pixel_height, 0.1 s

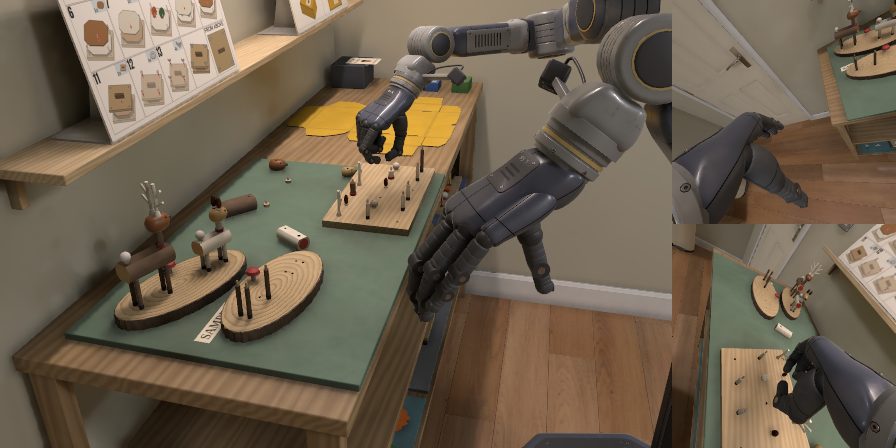R 70 458 1140, -6 100 -5, -80 -8 -59, 5, tips 17 33 106, 18 62 108, 6 44 74, -10 40 66, -21 39 60. L 124 332 513, 0 100 0, 99 0 12, 96, tips 15 12 123, 21 -106 124, 4 -106 125, -13 -107 122, -28 -104 102. Base. Camera 565, -2 45 89, 100 3 0

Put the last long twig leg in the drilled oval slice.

R393154107500499500499t500500500i500499500m500499499r500500500l500500500 L481287234 B500500500
